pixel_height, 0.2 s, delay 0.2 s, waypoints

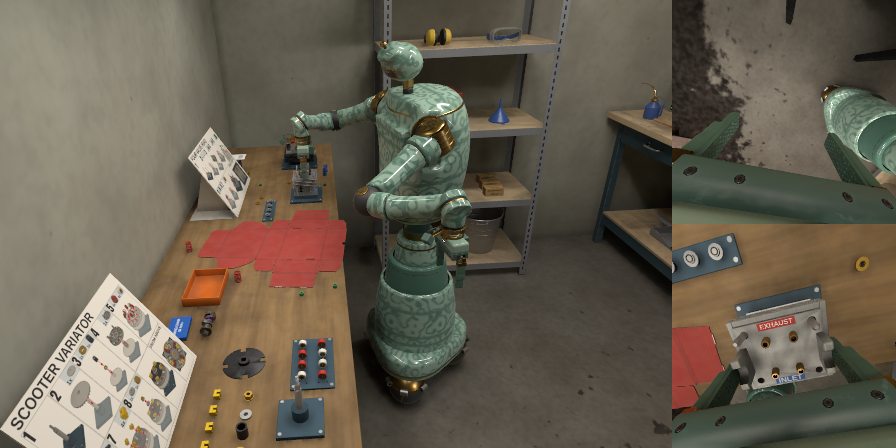R -163 716 1895, 0 100 -1, -4 1 100, 104. L 292 749 1130, 0 100 0, -24 0 97, 110. Base. Camera 832, -2 46 89, 100 4 0

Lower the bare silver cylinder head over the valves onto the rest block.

R304176088500500500490 L448271083 B500500500
